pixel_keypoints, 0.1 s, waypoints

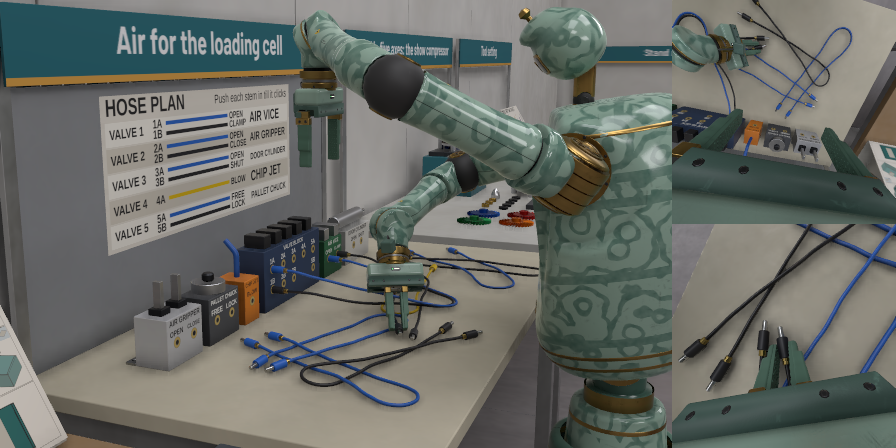R 122 196 1607, 4 91 -40, -100 2 -4, 14. L -28 -121 1466, 1 98 20, -40 18 -90, 110. Base. Camera 532, 0 -98 -20

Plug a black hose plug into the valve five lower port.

R560535501567620501554620502 L483297500468404500498392500
